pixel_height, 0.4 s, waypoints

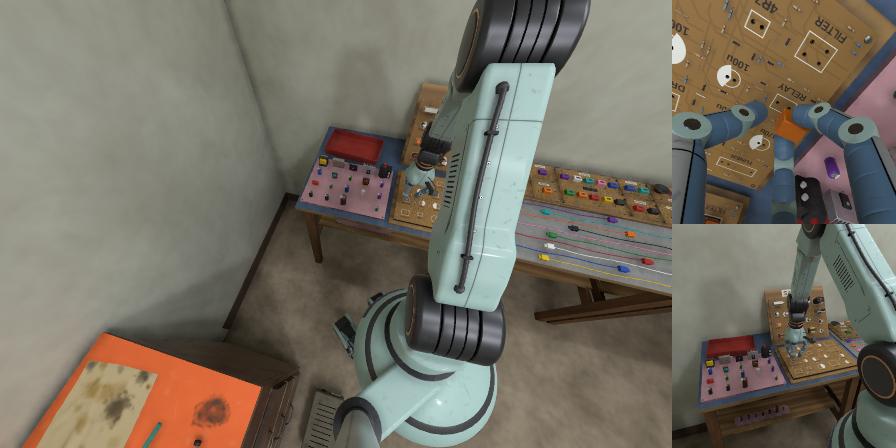R 275 672 502, -1 100 0, -97 0 25, 21, tips 0 -24 146, 14 8 148, -14 8 148. Base. Head -32 61. Camera 728, 0 87 48, 100 0 0

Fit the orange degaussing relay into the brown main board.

R410194047500499499485t500500500i492499497m507499498 E500499
